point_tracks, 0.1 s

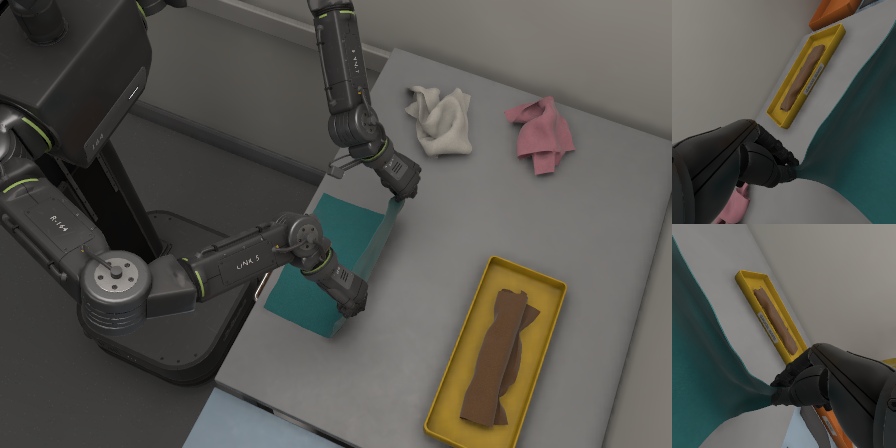R 18 150 1262, -7 67 74, 96 25 -13, 0, tips 11 32 106, 21 41 105, 8 43 107, -9 36 47, -18 35 43. L 124 -56 1371, 13 31 94, -81 -52 28, 0, tips 12 -33 105, 21 -39 105, 4 -39 105, -9 -36 47, -18 -35 43. Base. Camera 2172, -1 -47 -88
0: (351.4, 264.9, 1.173)
1: (340.0, 305.8, 1.263)
2: (350.8, 308.8, 1.260)
3: (0.011, 0.032, 0.106)
4: (0.021, 0.041, 0.105)
5: (0.008, 0.043, 0.107)
6: (-0.009, 0.036, 0.047)
7: (-0.018, 0.035, 0.043)
10: (396.4, 170.5, 1.258)
11: (394.9, 191.4, 1.374)
12: (403.5, 196.7, 1.368)
13: (0.012, -0.033, 0.105)
14: (0.021, -0.039, 0.105)
15: (0.004, -0.039, 0.105)
16: (-0.009, -0.036, 0.047)
17: (-0.018, -0.035, 0.043)
base: (0.000, 0.000, 0.000)

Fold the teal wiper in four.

0: (351.4, 265.4, 1.173)
1: (340.1, 306.3, 1.263)
2: (350.9, 309.4, 1.260)
3: (0.013, 0.049, 0.101)
4: (0.019, 0.035, 0.102)
5: (0.005, 0.034, 0.102)
6: (-0.009, 0.036, 0.046)
10: (396.4, 170.5, 1.258)
11: (394.8, 191.3, 1.374)
12: (403.5, 196.6, 1.368)
13: (0.013, -0.045, 0.101)
14: (0.019, -0.034, 0.103)
15: (0.004, -0.033, 0.103)
